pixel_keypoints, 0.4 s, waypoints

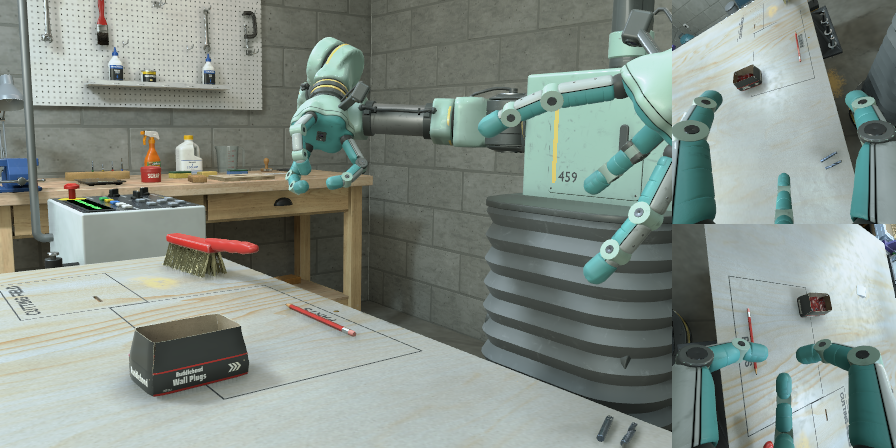R -34 -57 925, -14 82 -55, -98 -18 -2, 33, tips 0 -27 133, 20 12 133, -20 12 133. L 193 -29 557, -58 57 58, 64 -12 76, 142, tips 0 82 147, 71 -41 147, -71 -41 147. Camera 265, 0 -99 -14

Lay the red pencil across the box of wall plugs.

R495401498498507503466492492t500504500i501500500m500500500 L850302500
